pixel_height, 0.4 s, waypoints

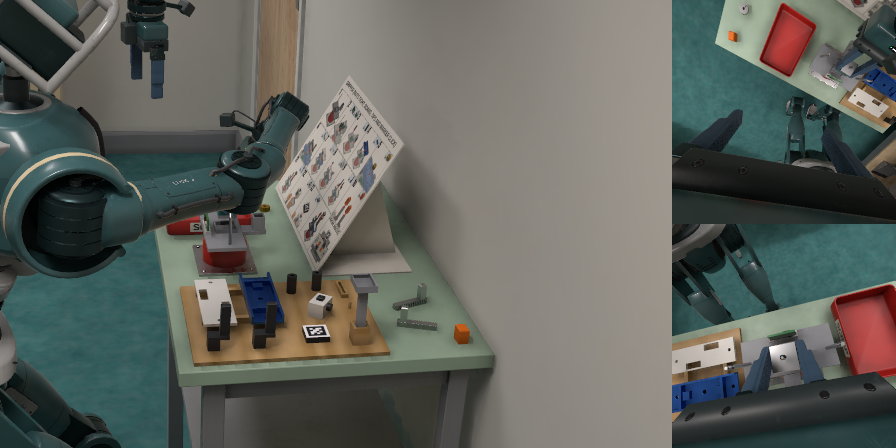R -154 815 1861, -53 84 -12, -21 1 98, 34. L -312 619 1947, -1 100 0, 45 0 -89, 110. Base. Camera 930, 3 41 91, 100 -7 0

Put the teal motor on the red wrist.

R224205107500501500466 L146081311500499499500 B500501500
